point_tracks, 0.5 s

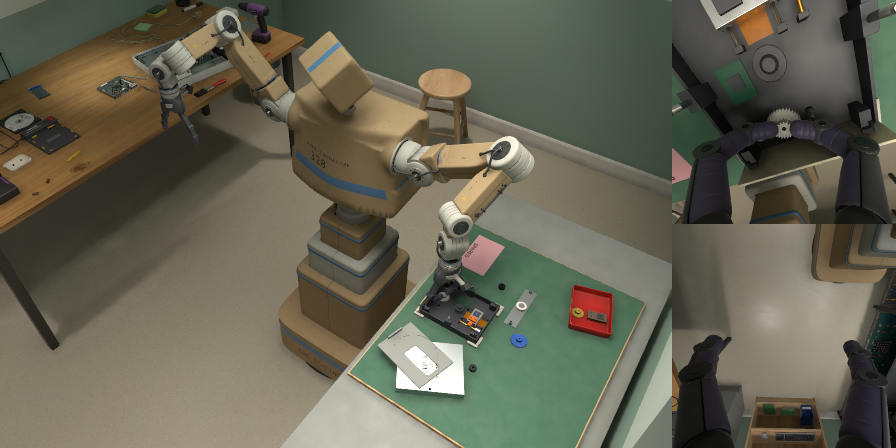R -503 -293 1901, 2 71 70, 80 41 -44, 126, tips 0 -74 146, 0 74 147. L 313 212 1710, 2 71 71, -85 39 -37, 10, tips 0 14 130, 0 -13 130. Base. Camera 1386, -2 -71 -70
0: (171.3, 100.5, 1.816)
1: (164.2, 124.6, 1.933)
2: (195.0, 140.2, 1.869)
3: (0.000, -0.074, 0.146)
4: (0.000, 0.074, 0.147)
10: (447.4, 268.8, 1.626)
11: (438.6, 298.0, 1.705)
12: (446.7, 293.5, 1.716)
13: (0.000, 0.014, 0.130)
14: (0.000, -0.013, 0.130)
base: (0.000, 0.000, 0.000)

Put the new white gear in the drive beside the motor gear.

10: (447.3, 268.7, 1.626)
11: (437.4, 298.6, 1.703)
12: (447.8, 292.8, 1.717)
13: (0.000, 0.018, 0.130)
14: (0.000, -0.018, 0.130)
